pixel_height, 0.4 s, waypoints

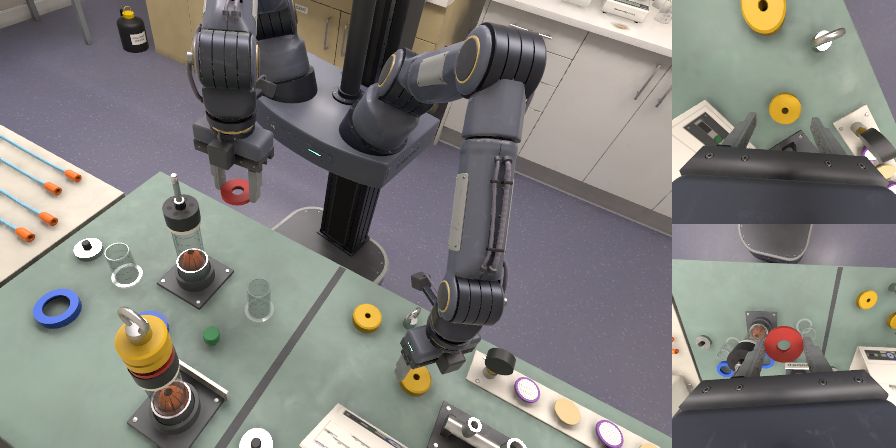R -103 501 509, 1 100 0, 93 -1 -37, 54. L 239 690 300, -1 100 0, 95 1 32, 78. Camera 762, 9 74 66, 99 -12 0

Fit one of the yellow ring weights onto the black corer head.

R194149339500500500488 L422365072
